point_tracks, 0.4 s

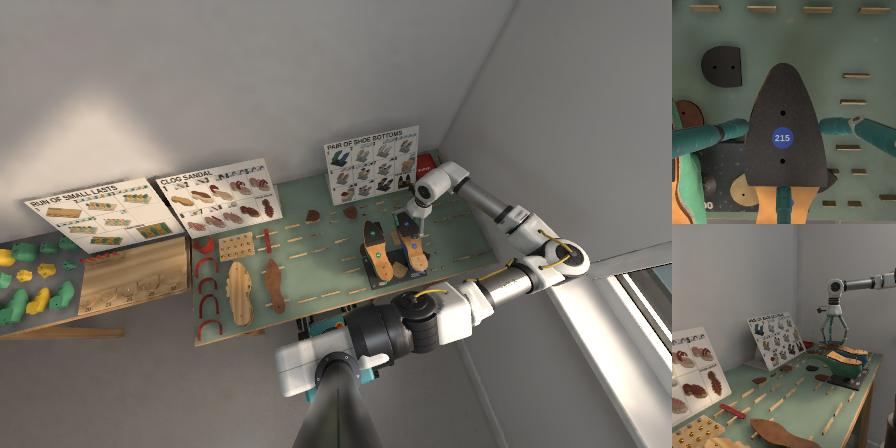R 294 10 1023, 1 43 90, 97 22 -12, 75, tips 0 -44 199, 38 22 199, -38 22 199. Base. Camera 1879, -1 -41 -91
0: (415.3, 211.5, 0.915)
1: (395.6, 222.8, 1.029)
2: (418.8, 228.0, 1.017)
3: (0.000, -0.044, 0.199)
4: (0.038, 0.022, 0.199)
5: (-0.038, 0.022, 0.199)
base: (0.000, 0.000, 0.000)

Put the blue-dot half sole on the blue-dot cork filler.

0: (413.5, 211.5, 0.925)
1: (396.8, 224.1, 1.037)
2: (416.4, 228.2, 1.025)
3: (0.000, -0.042, 0.199)
4: (0.035, 0.021, 0.199)
5: (-0.035, 0.020, 0.199)
